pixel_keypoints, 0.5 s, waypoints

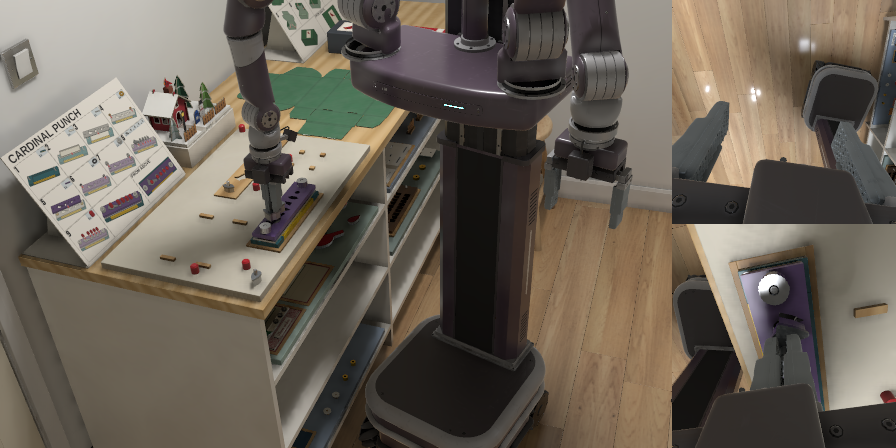R -140 -45 1776, 7 82 56, -92 -16 35, 7. L 386 -24 1241, 7 82 57, -80 -29 53, 94. Base. Camera 1048, -7 -82 -56

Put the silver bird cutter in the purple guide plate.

R432411506442481507435478506 L752375500 B500500500
